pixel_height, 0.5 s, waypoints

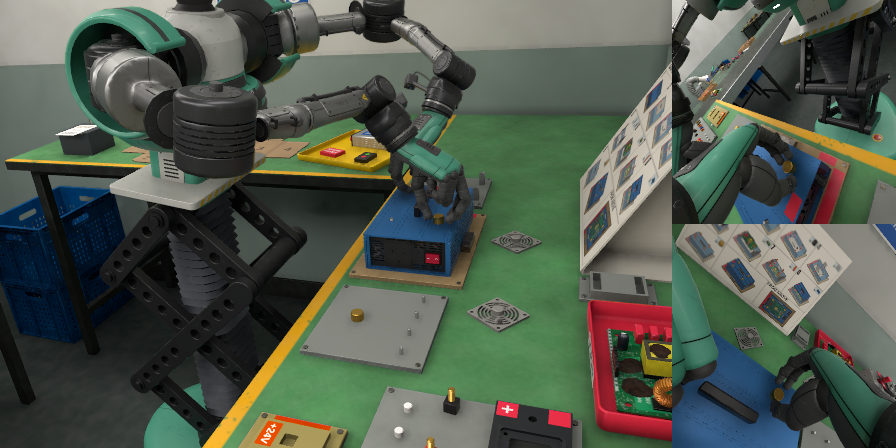R 141 399 906, 0 100 -1, 94 0 -34, 22, tips 16 27 124, 25 64 125, 6 64 125, -10 41 57, -22 41 51. L 114 401 1066, 2 100 1, 81 -2 59, 22, tips 15 -29 124, 25 -65 125, 6 -65 125, -10 -42 57, -22 -40 52. Base. Camera 492, -3 41 91, 100 8 0

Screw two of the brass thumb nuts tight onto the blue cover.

R438213092501392501504t499499500i499503501m500503500r500499506l501498507 L410182091498393499505t500503500i499497500m500497500r500501506l500501505 B500500500
